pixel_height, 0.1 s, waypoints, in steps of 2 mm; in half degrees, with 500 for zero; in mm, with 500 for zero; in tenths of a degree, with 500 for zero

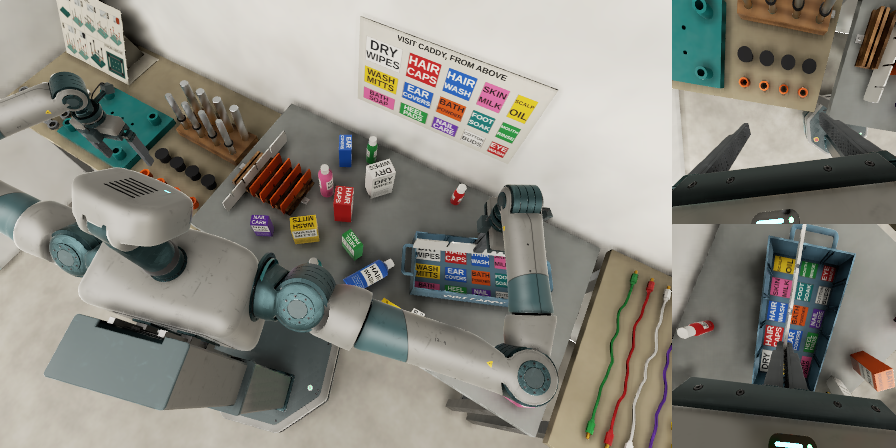R 362 938 372, -1 100 0, -11 0 -99, 3. L -654 886 657, 0 100 0, 97 0 -24, 128. Base. Camera 1890, -3 90 43, 100 3 0

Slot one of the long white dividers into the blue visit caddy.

R483252464500503499497 L127156502 B500501501
